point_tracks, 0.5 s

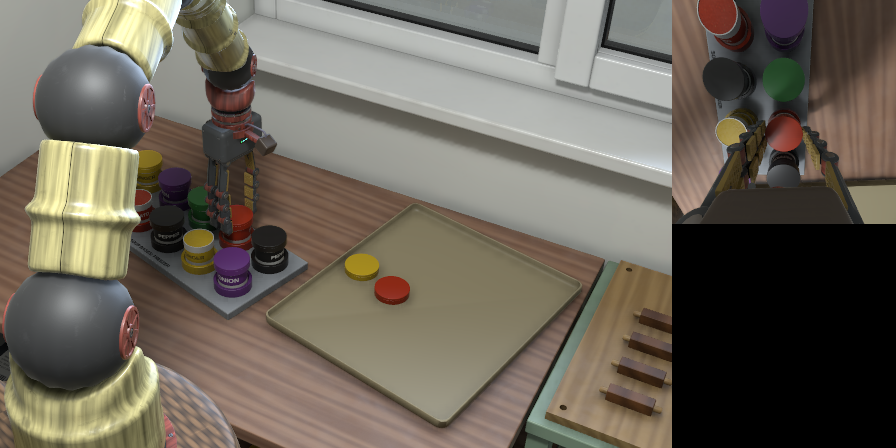R -170 -23 1735, -2 81 59, 65 -43 62, 57. Base. Camera 1117, 2 -80 -60
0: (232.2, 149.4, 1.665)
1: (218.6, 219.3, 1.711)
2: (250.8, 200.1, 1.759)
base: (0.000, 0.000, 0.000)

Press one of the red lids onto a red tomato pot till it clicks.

0: (232.2, 149.0, 1.663)
1: (220.3, 217.9, 1.712)
2: (248.8, 200.9, 1.754)
